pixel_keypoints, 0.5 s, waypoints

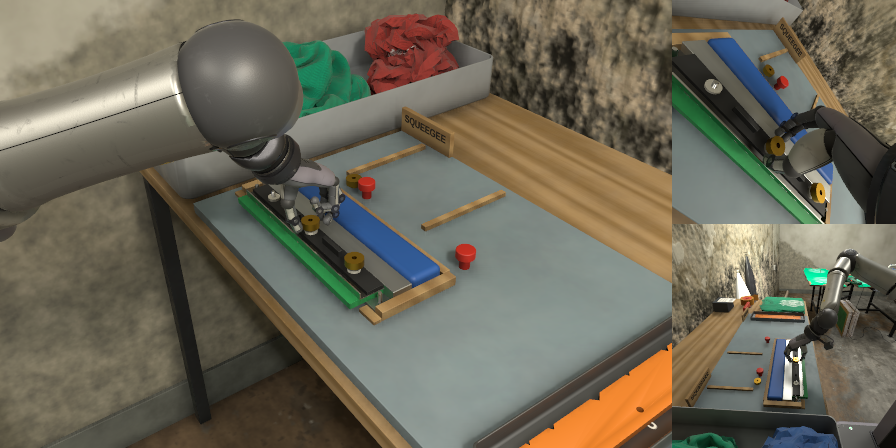R -34 -5 932, 3 83 56, 82 -34 46, 29, tips 13 18 104, 20 60 106, 5 60 105, -8 34 55. Base. Camera 582, -3 -82 -57

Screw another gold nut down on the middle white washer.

R469378500468499506480488496t502532489i498482494m500482495r500500495 B500500500
